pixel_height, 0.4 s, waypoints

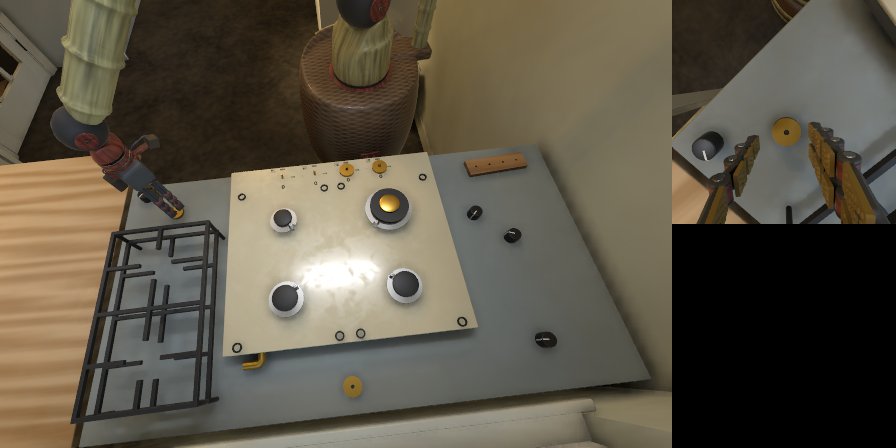R -481 687 394, 0 100 0, 83 0 -56, 58. Base. Camera 747, -3 91 42, 100 4 0

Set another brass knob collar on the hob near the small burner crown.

R171207027 B500500500
